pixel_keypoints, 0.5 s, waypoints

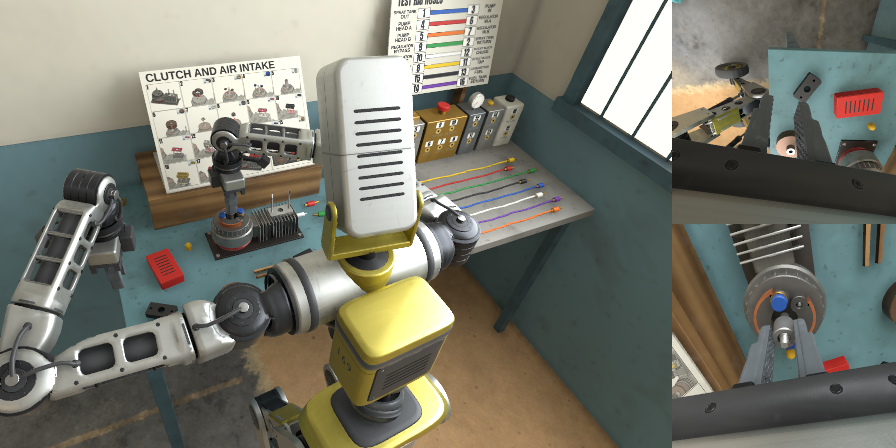R -265 -48 1185, -10 72 69, 43 66 -62, 21. L -410 98 884, -10 73 68, -25 -68 69, 23. Base. Camera 1696, 10 -72 -68

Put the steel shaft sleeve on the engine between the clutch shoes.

R392419508393471502396479512 L268508500284563500282589500 B500500500
